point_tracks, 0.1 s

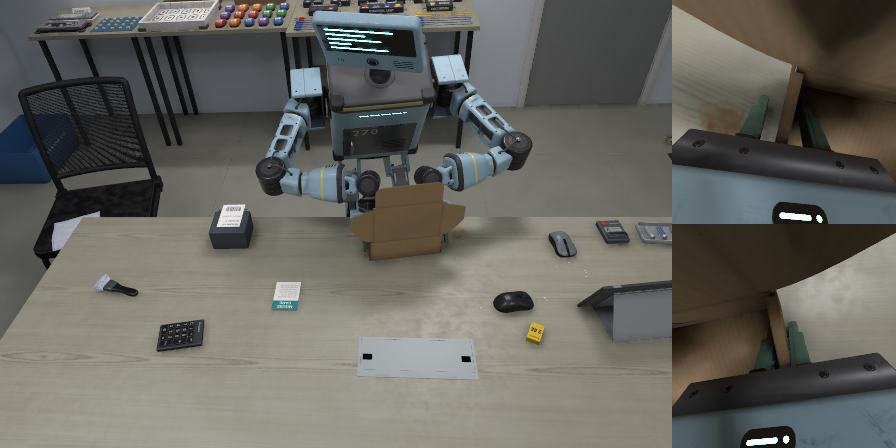R 103 74 1633, 1 96 30, -99 5 -12, 13. L 327 52 1646, 21 93 30, -98 21 3, 40. Base. Camera 1169, -6 -75 -66
0: (367.7, 209.9, 1.597)
1: (372.8, 246.0, 1.635)
2: (362.4, 246.6, 1.631)
10: (431.4, 204.1, 1.610)
11: (428.1, 241.3, 1.647)
12: (446.4, 237.3, 1.645)
base: (0.000, 0.000, 0.000)

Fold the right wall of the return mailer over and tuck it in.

0: (368.1, 211.0, 1.600)
1: (371.6, 247.5, 1.634)
2: (361.9, 247.8, 1.630)
10: (431.5, 208.7, 1.623)
11: (429.0, 245.8, 1.658)
12: (447.2, 241.6, 1.656)
